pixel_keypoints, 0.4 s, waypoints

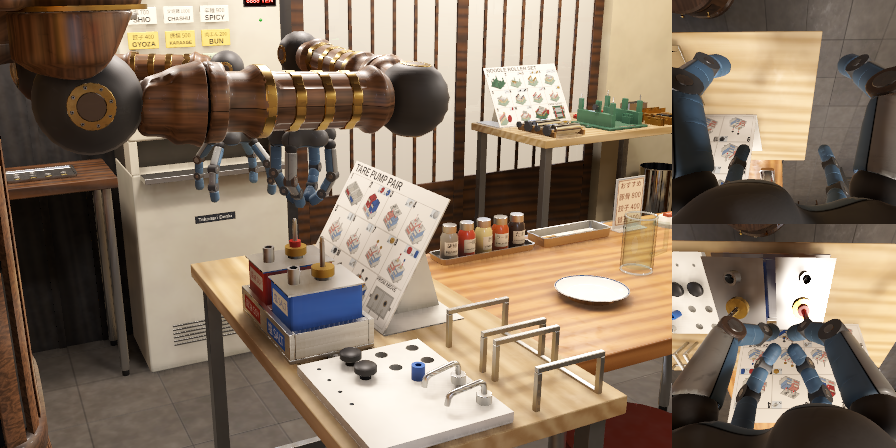R -63 -54 1536, 2 95 30, 34 -29 90, 23, tips 0 -22 177, 19 0 177, 0 21 176, -19 0 176. L -247 -94 1872, 3 96 28, -93 -7 35, 176, tips 0 98 179, 97 0 179, 0 -98 179, -98 0 179. Base. Camera 639, -2 -96 -29

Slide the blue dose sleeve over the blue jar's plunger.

R514407413511508411519496419t500497502i505500502m500504503r494500502 L395369500363438500437445499t500500500i500500500m501499500r500501500 B500500500
